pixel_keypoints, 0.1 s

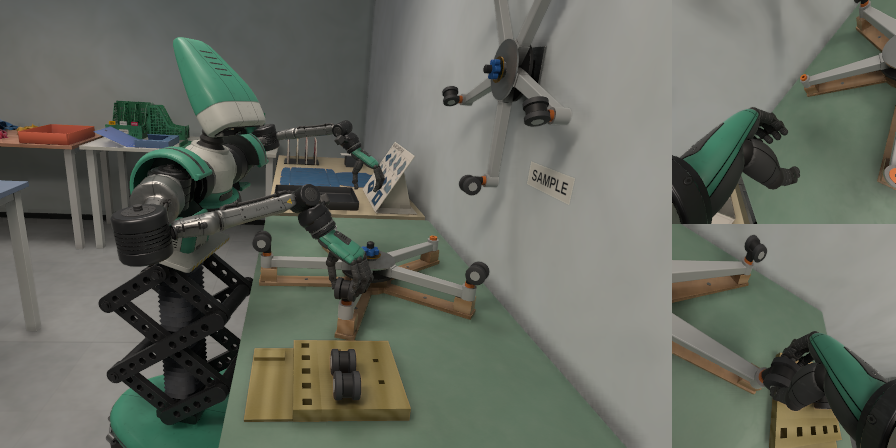R 25 139 1051, -5 95 31, 97 12 -22, 39, tips 14 20 124, 21 74 125, 4 74 125, -13 74 122, -28 69 109. L 107 -131 1655, -6 95 30, -96 -14 24, 54, tips 15 -12 124, 21 -82 125, 4 -82 126, -12 -82 121, -27 -84 110. Base. Camera 590, 6 -95 -31

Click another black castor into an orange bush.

R513527505500598504519603507t504550476i499469490m501483495r501492498l500501500 L532394500521443499538446501t500500500i500499500m500499500r500500500l500500500
